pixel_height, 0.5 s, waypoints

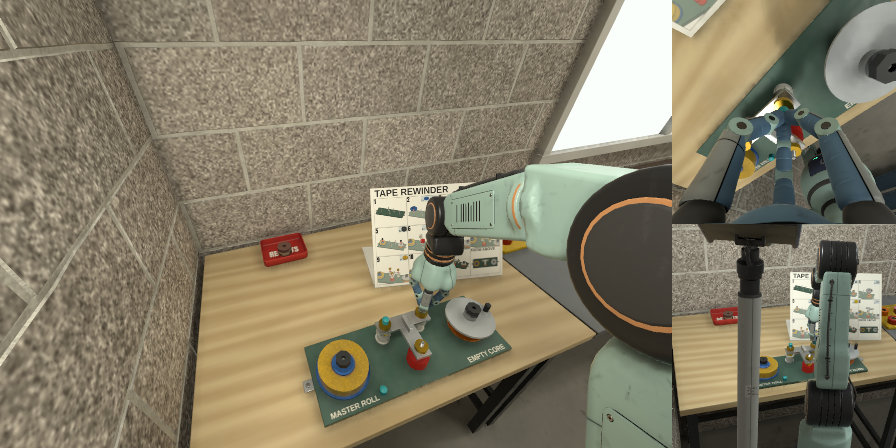R 211 520 401, 0 100 0, 56 0 -83, 0, tips 0 -7 147, 7 4 147, -7 4 146. Base. Camera 619, 0 58 81, 100 0 0

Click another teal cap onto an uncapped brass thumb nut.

R423300115500488500515t500487500i510506500m491506500 B500500500
